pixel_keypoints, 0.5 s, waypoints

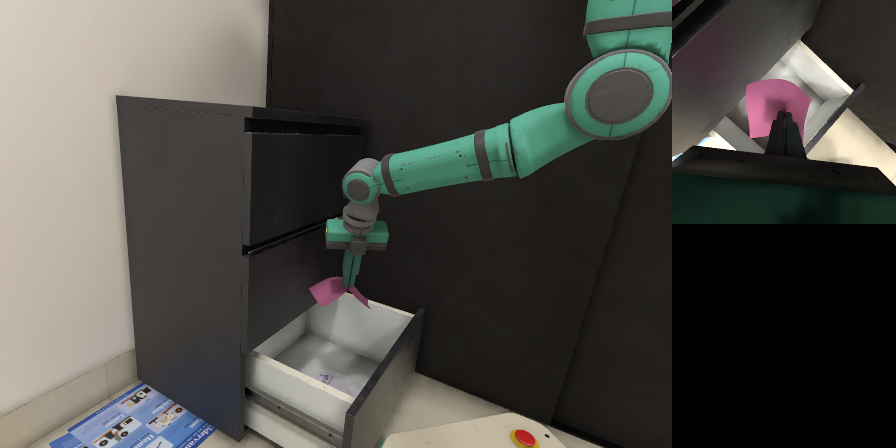R 30 135 855, -10 79 60, 99 4 11, 2. Camera 746, 9 -96 -27

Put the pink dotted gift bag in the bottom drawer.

R511598537501653521507653522
